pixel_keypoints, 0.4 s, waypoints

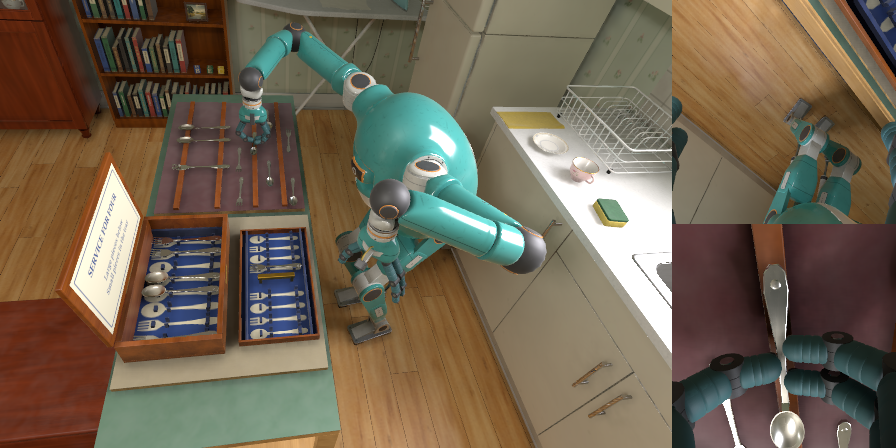R -284 -285 1432, -9 68 73, 99 -1 13, 1, tips 0 -10 130, 12 8 131, -12 7 131. L 75 114 903, -9 67 73, -80 -48 35, 126, tips 0 75 145, 12 -74 147, -12 -74 147. Base. Camera 914, 10 -68 -73

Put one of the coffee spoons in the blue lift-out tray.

R420340457419386461422387459t500506496i500495497m500496498 L542523500 B500500500
